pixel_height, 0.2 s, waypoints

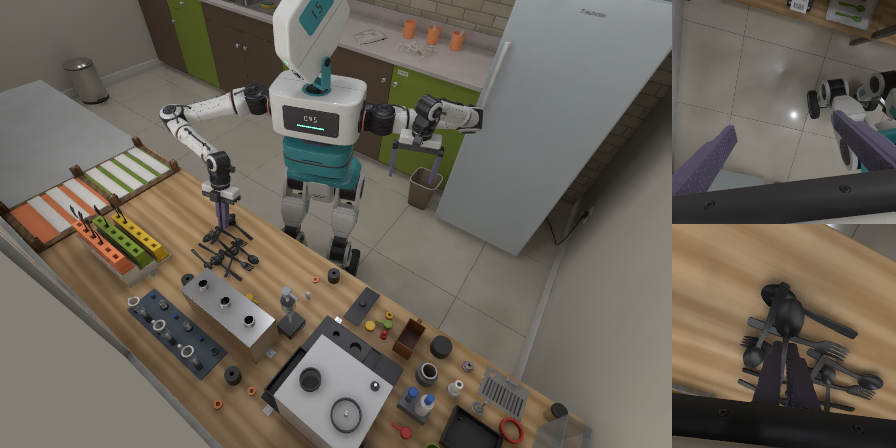R -389 961 840, -9 97 -23, 93 0 -37, 8. L 291 752 905, 0 100 0, -97 0 24, 128. Base. Camera 1016, 3 75 66, 100 -4 0

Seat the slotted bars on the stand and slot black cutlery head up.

R217217089504524498492 B500500500
